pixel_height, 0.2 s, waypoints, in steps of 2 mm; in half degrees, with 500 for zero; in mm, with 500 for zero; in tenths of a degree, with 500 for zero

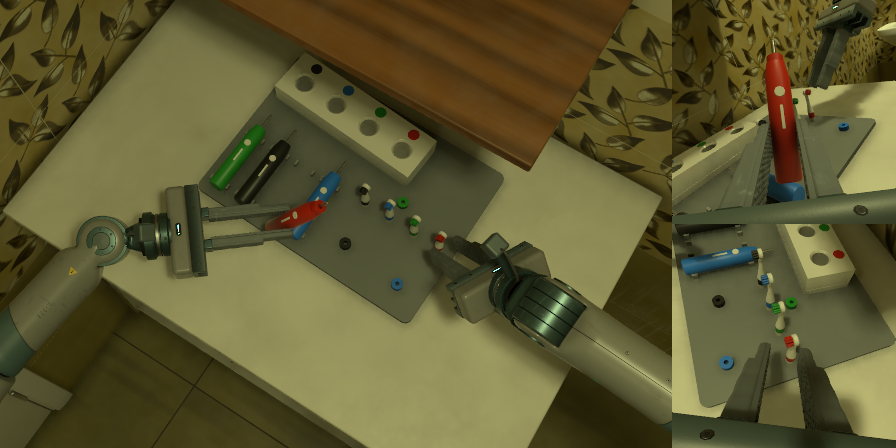R 164 1199 394, -36 75 55, 86 4 50, 29. L -80 1182 435, 99 8 14, 13 14 -98, 26. Base. Camera 2109, 0 94 34, 100 0 0

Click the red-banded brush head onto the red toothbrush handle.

R454254446501499495500 L282221464500500500474 B500500500
